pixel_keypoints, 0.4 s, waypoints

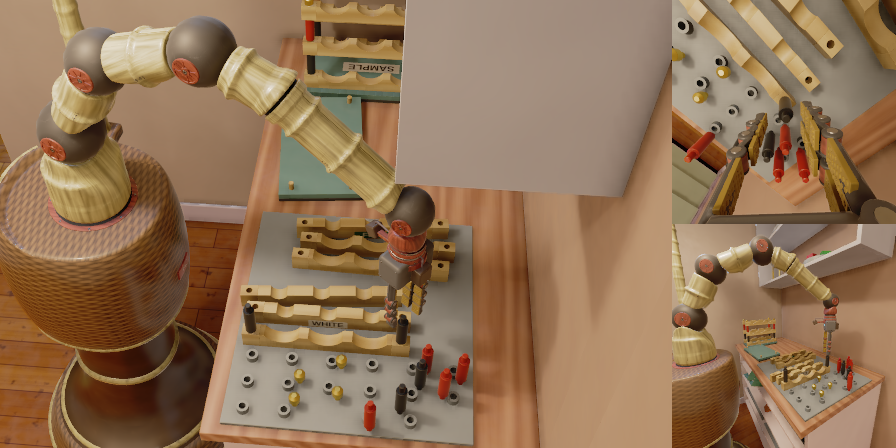R 124 160 1621, 1 65 76, 72 -53 45, 42. Base. Camera 1484, -1 -65 -76

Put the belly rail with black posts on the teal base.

R547552489536629488554595491 B500500500
